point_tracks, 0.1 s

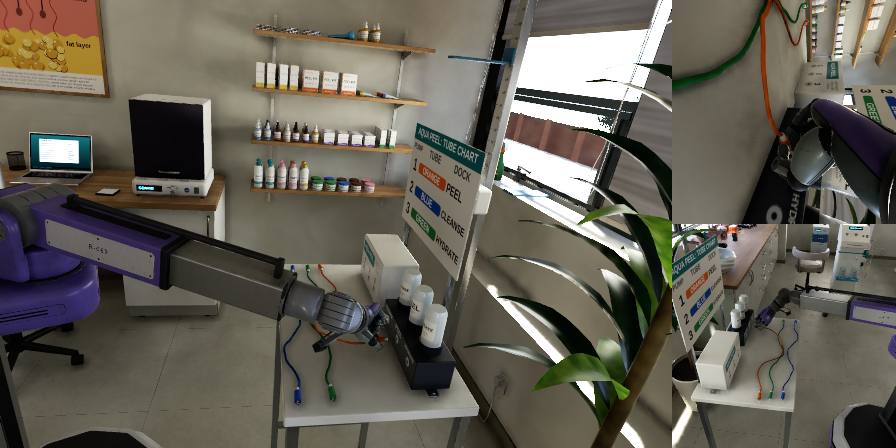R 107 282 971, 62 71 33, -6 -38 92, 0, tips 18 37 103, 18 61 104, 7 33 70, -8 28 63, -17 31 56. Base. Camera 1523, 9 -93 -37
0: (349.2, 309.1, 0.932)
1: (380.5, 344.1, 0.962)
2: (379.2, 338.7, 0.980)
3: (0.018, 0.037, 0.103)
4: (0.018, 0.061, 0.104)
5: (0.007, 0.033, 0.070)
6: (-0.008, 0.028, 0.063)
7: (-0.017, 0.031, 0.056)
base: (0.000, 0.000, 0.000)

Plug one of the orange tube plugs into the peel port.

0: (350.2, 308.8, 0.933)
1: (381.4, 343.8, 0.963)
2: (380.0, 338.4, 0.982)
3: (0.019, 0.046, 0.098)
4: (0.020, 0.053, 0.101)
5: (0.007, 0.032, 0.069)
6: (-0.008, 0.028, 0.061)
7: (-0.016, 0.031, 0.056)
